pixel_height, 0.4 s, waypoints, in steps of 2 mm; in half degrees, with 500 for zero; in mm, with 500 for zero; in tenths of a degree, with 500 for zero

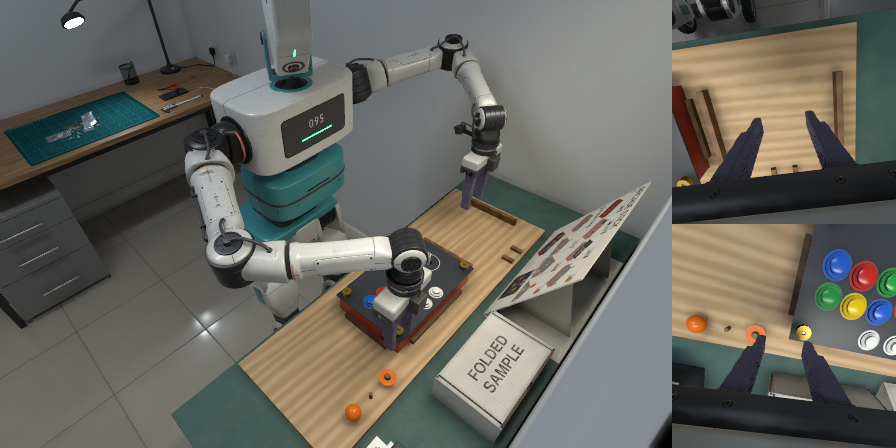R 103 765 491, 0 100 0, 67 0 75, 52. L 369 761 937, 0 100 0, 70 0 71, 60. Base. Camera 1681, -3 67 74, 100 4 0

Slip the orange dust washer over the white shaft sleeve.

R389364440499501500500 L471198460500500500500 B500500500
